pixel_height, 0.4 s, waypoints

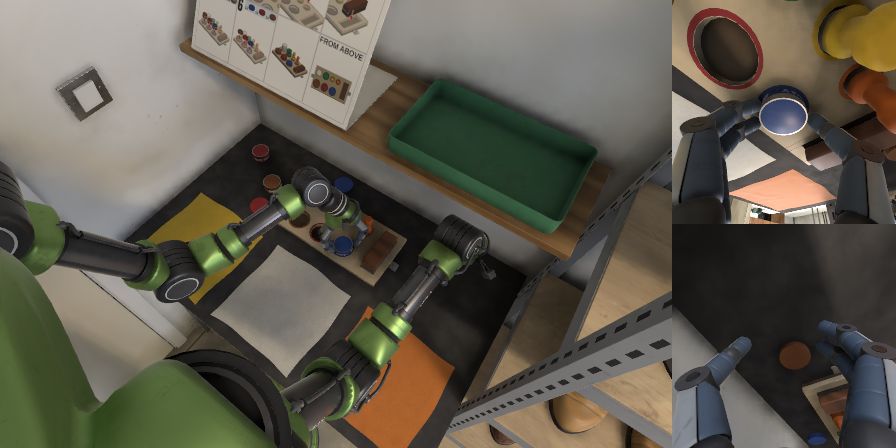R 312 920 437, 0 100 0, -85 0 -53, 73, tips 0 -46 145, 12 45 146, -12 44 146. L 33 954 528, 4 99 -15, 99 -1 16, 51, tips 0 35 145, 12 -33 146, -12 -33 147. Base. Camera 991, 1 85 52, 100 -1 0

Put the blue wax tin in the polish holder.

R455268071500500500501t500500500i500500500m500500500 L342243035500500500514t500505500i500489500m500494500 B500500500
